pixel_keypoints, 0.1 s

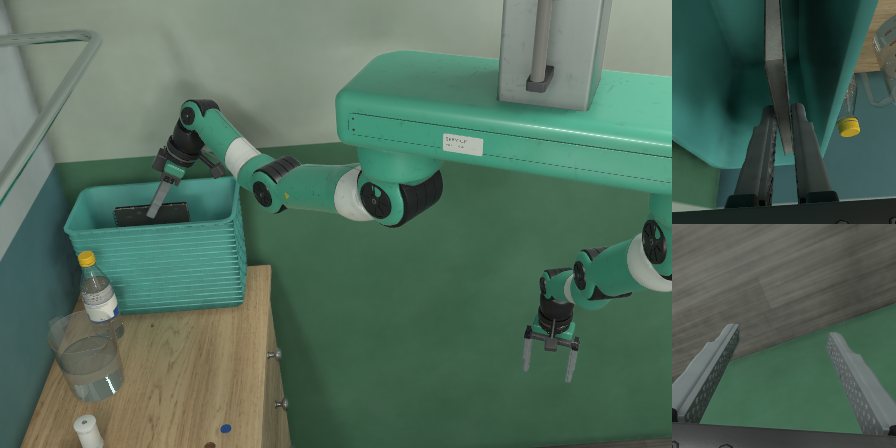R 463 321 1595, 6 83 56, -91 -19 37, 80. L -383 -32 1525, -49 73 47, 5 56 -83, 13. Base. Camera 1858, -6 -83 -56

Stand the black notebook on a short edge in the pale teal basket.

R714656500 L343433514321501517322493510 B500500500
